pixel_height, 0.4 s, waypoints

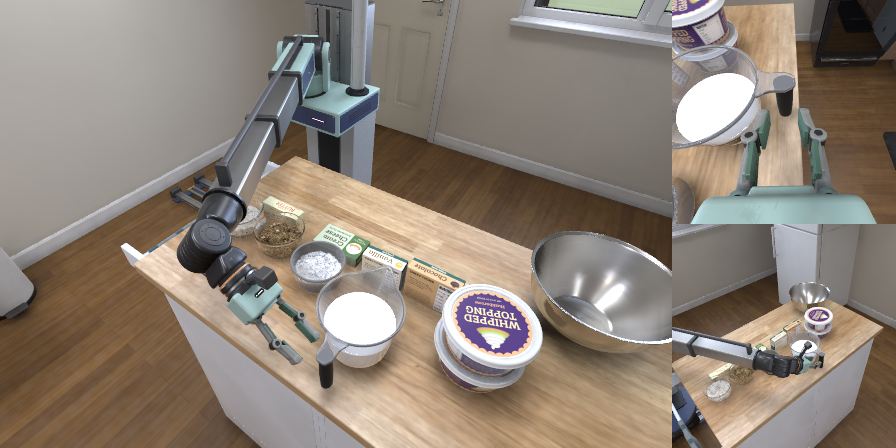R -61 557 325, 69 55 -46, -56 0 -83, 36. Camera 655, 0 67 75, 100 1 0

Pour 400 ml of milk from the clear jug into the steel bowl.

R320364071500500500500
